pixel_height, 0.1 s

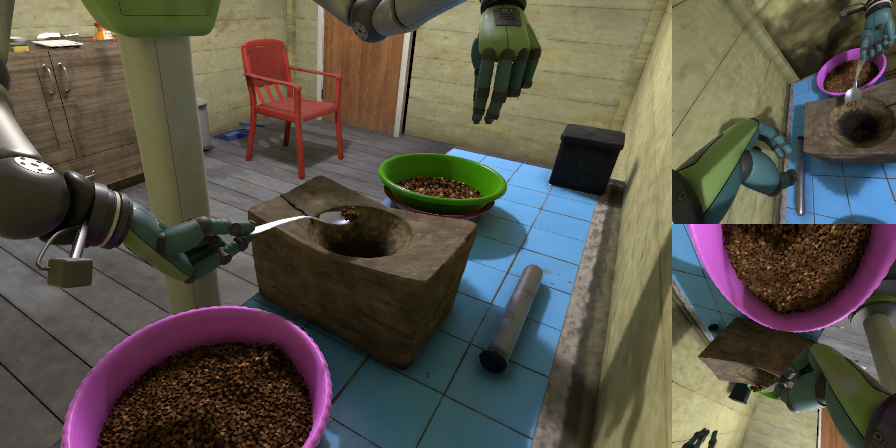R -100 263 445, 86 -9 50, 1 99 15, 0, tips 16 40 124, 17 51 125, 6 45 63, -10 43 56, -22 42 51. L 213 142 607, 1 100 0, 11 0 99, 23, tips 15 -28 125, 23 -66 126, 6 -66 125, -10 -40 66, -21 -39 59. Camera 448, 2 48 87, 100 -4 0

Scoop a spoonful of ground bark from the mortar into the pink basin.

R214241190495503504501t505524490i504477488m500500500r500500500l500500500 L480109306500500500501t500500500i500500500m500500500l500500500
